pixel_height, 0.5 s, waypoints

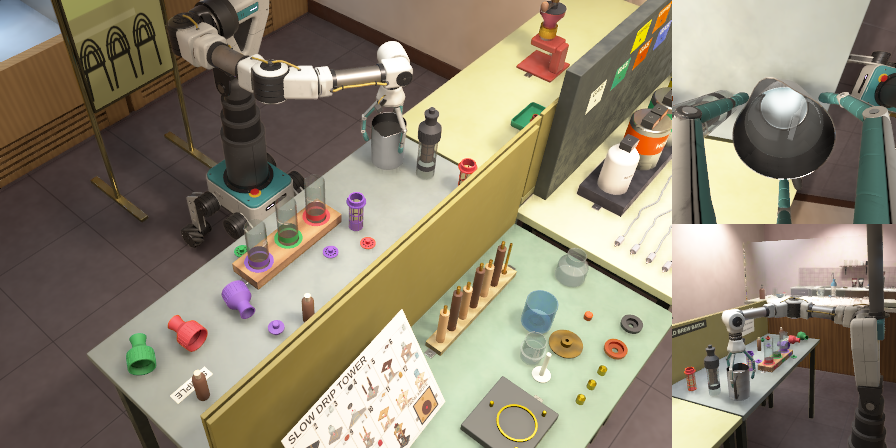R 150 1453 1719, 0 100 0, -51 0 86, 118, tips 0 -66 200, 57 33 199, -56 33 199. Base. Camera 1546, -1 73 68, 100 1 0

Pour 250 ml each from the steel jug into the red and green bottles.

R387144064500500500466t500516499i484491499m516491499 B500500500
